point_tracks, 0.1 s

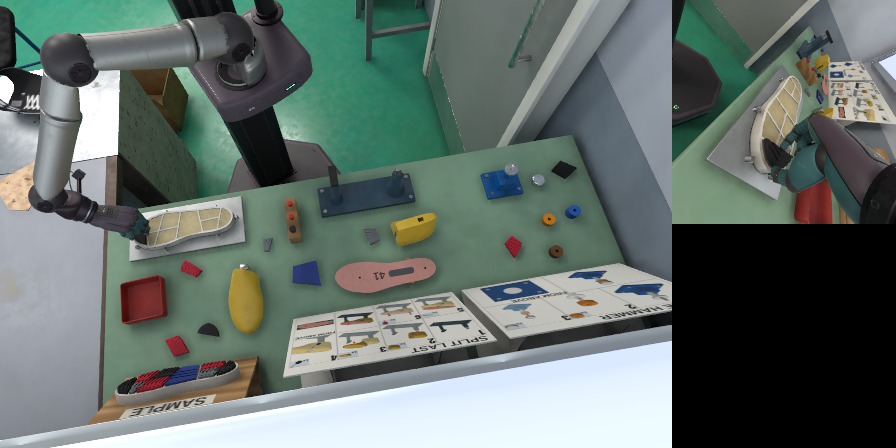R -543 26 1196, 12 58 80, 99 -17 -2, 17, tips 15 24 124, 15 67 125, 6 45 66, -10 42 59, -21 40 53. Base. Camera 1999, -6 -35 -93
0: (114.4, 205.5, 1.099)
1: (130.7, 233.5, 1.196)
2: (143.8, 231.3, 1.195)
3: (0.015, 0.024, 0.124)
4: (0.015, 0.067, 0.125)
5: (0.006, 0.045, 0.066)
6: (-0.010, 0.042, 0.059)
7: (-0.021, 0.040, 0.053)
base: (0.000, 0.000, 0.000)

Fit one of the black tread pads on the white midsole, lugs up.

0: (115.1, 207.0, 1.104)
1: (134.2, 234.0, 1.201)
2: (141.9, 232.6, 1.201)
3: (0.015, 0.028, 0.123)
4: (0.016, 0.062, 0.124)
7: (-0.021, 0.041, 0.053)
